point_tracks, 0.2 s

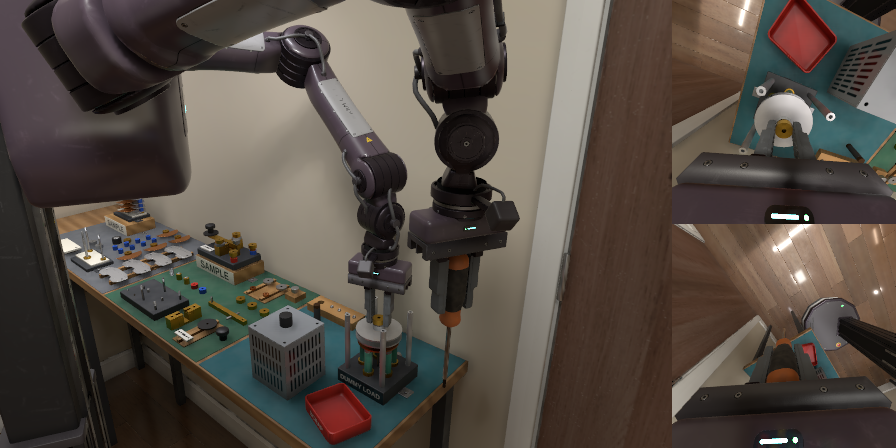R 148 96 623, 1 93 36, -94 13 -31, 29. L 83 180 943, 2 93 36, -89 -15 42, 23. Base. Camera 647, -1 -93 -36
0: (458.4, 209.7, 0.580)
1: (467.3, 295.1, 0.631)
2: (434.1, 302.0, 0.616)
10: (379.0, 260.2, 0.900)
11: (367.7, 314.0, 0.952)
12: (388.5, 319.1, 0.934)
base: (0.000, 0.000, 0.000)

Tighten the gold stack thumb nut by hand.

0: (458.2, 209.6, 0.580)
1: (457.6, 297.0, 0.626)
2: (443.8, 299.9, 0.620)
10: (379.2, 260.0, 0.900)
11: (365.3, 313.1, 0.955)
12: (391.2, 319.7, 0.932)
